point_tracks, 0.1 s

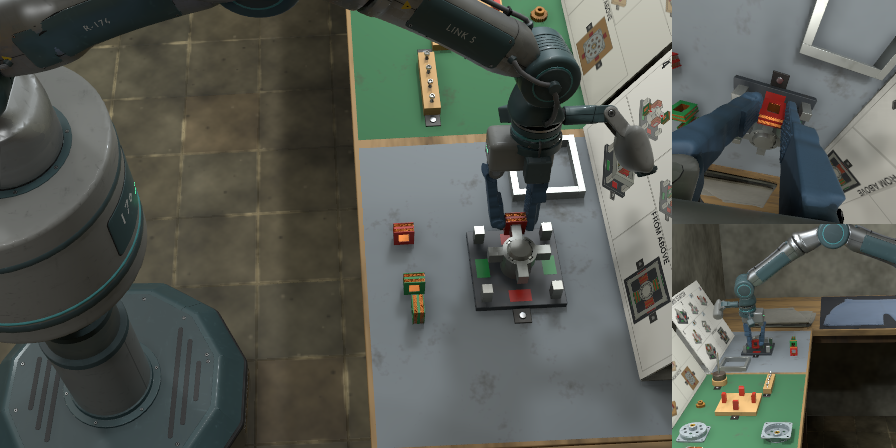R 262 -9 1353, 4 73 68, 100 -4 -2, 28. Base. Camera 1184, -4 -55 -83
0: (532.1, 148.7, 1.271)
1: (506.6, 217.1, 1.353)
2: (541.1, 215.7, 1.353)
base: (0.000, 0.000, 0.000)

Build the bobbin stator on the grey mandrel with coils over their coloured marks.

0: (532.4, 152.9, 1.268)
1: (516.3, 220.9, 1.350)
2: (531.7, 220.2, 1.349)
